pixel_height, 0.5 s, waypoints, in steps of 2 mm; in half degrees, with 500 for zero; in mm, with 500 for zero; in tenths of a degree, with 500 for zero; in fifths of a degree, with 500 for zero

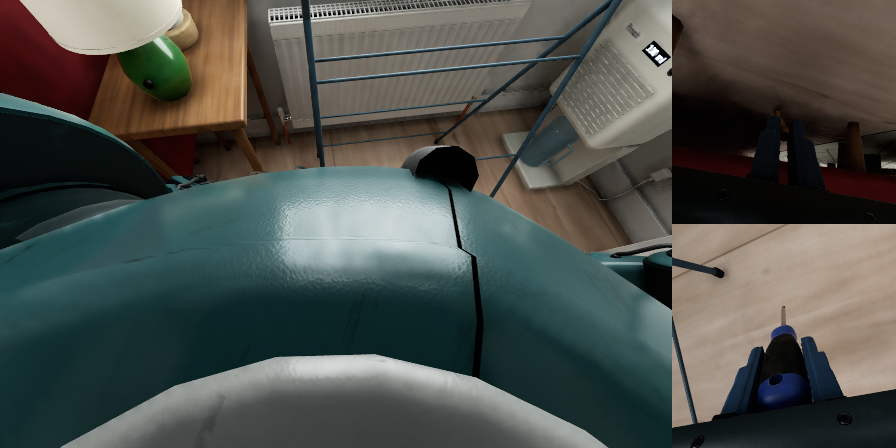R 388 712 148, 44 88 17, 6 16 -99, 33. L -405 798 259, -65 69 -32, 38 -7 -92, 9. Base. Head 18 69. Camera 918, 0 93 36, 100 0 0

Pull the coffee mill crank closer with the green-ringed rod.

R456261103500500499467 L222233068498498492491 B500500500 E500500
